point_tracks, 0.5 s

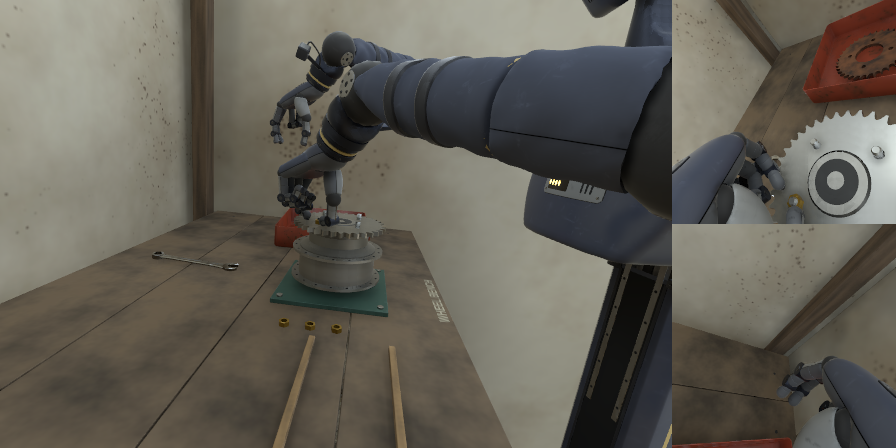R -109 -204 820, -9 97 23, -85 -19 48, 61, tips 15 9 124, 24 84 125, 6 85 125, -10 40 66, -21 39 59. L -40 0 544, -12 96 27, 66 28 -70, 11, tips 24 -27 108, 18 -63 108, 7 -44 74, -10 -40 66, -21 -39 59. Base. Camera 246, 8 -97 -23
0: (292.8, 85.0, 0.792)
1: (303.4, 139.3, 0.800)
2: (276.9, 136.8, 0.839)
3: (0.015, 0.009, 0.124)
4: (0.024, 0.084, 0.125)
5: (0.006, 0.085, 0.125)
6: (-0.010, 0.040, 0.066)
7: (-0.021, 0.039, 0.059)
10: (317.8, 146.7, 0.512)
11: (315.9, 225.9, 0.533)
12: (304.1, 220.4, 0.555)
13: (0.024, -0.027, 0.108)
14: (0.018, -0.063, 0.108)
15: (0.007, -0.044, 0.074)
16: (-0.010, -0.040, 0.066)
17: (-0.021, -0.039, 0.059)
base: (0.000, 0.000, 0.000)

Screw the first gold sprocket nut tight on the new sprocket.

0: (291.0, 85.9, 0.792)
1: (301.8, 140.1, 0.800)
2: (275.4, 137.8, 0.839)
4: (0.023, 0.085, 0.125)
7: (-0.021, 0.039, 0.060)
10: (313.6, 147.8, 0.508)
11: (311.1, 227.1, 0.531)
12: (300.9, 222.3, 0.549)
13: (0.016, -0.032, 0.106)
16: (-0.010, -0.040, 0.065)
base: (0.001, 0.000, 0.000)
